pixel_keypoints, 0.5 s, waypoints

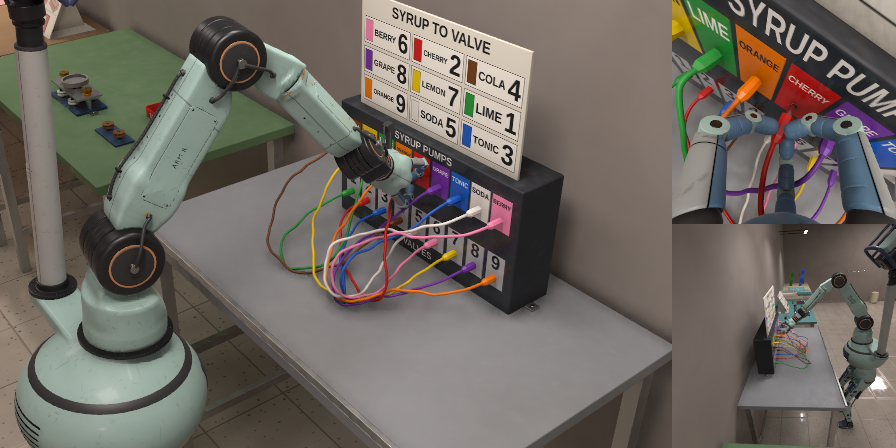R 158 -89 1859, 46 16 87, 76 45 -48, 10, tips 0 -16 133, 9 4 129, -10 10 133. Base. Camera 1101, 0 -85 -52

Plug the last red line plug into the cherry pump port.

R553417503572433501579439504t500508495i495497497m507492494 B500500500
